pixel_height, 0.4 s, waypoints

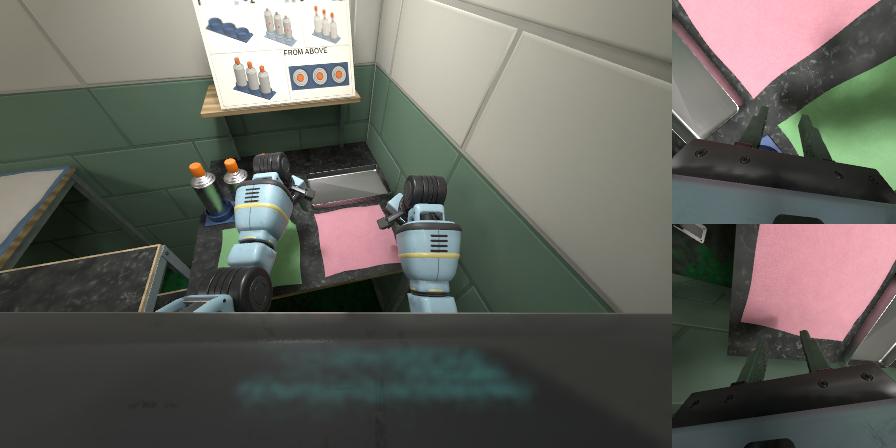R 181 544 411, -3 97 23, -67 -19 72, 44. L -119 561 490, 19 98 12, -60 21 -77, 44. Base. Camera 637, 0 78 63, 100 0 0

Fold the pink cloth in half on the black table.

R391225070489537513500 L313224066495445499500
